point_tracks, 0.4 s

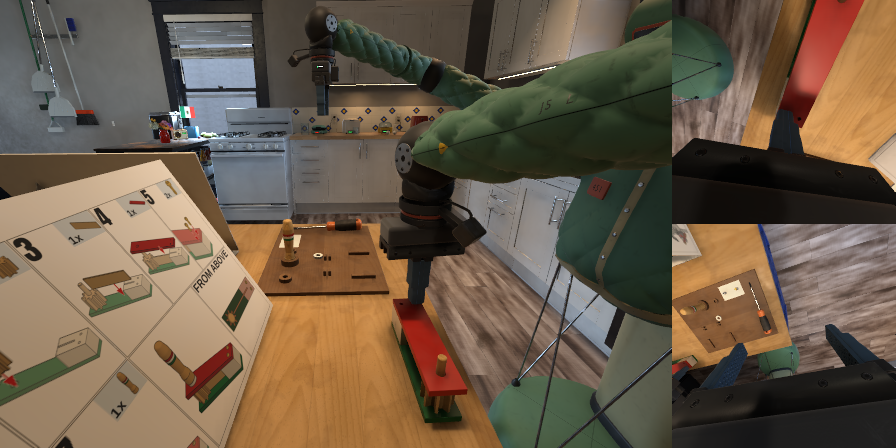R -36 -322 864, 1 94 34, 6 -34 94, 110. L 123 108 464, 1 94 34, -99 6 -14, 0. Camera 327, -1 -94 -34
0: (321.3, 63.2, 0.823)
1: (320.1, 110.0, 0.803)
2: (324.4, 110.4, 0.925)
10: (422.2, 219.3, 0.423)
11: (409.1, 293.6, 0.463)
12: (421.5, 292.5, 0.466)

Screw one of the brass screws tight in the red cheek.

0: (321.3, 63.2, 0.822)
1: (320.1, 110.1, 0.803)
2: (324.5, 110.4, 0.925)
10: (421.9, 228.0, 0.428)
11: (408.8, 300.9, 0.467)
12: (421.2, 299.7, 0.470)
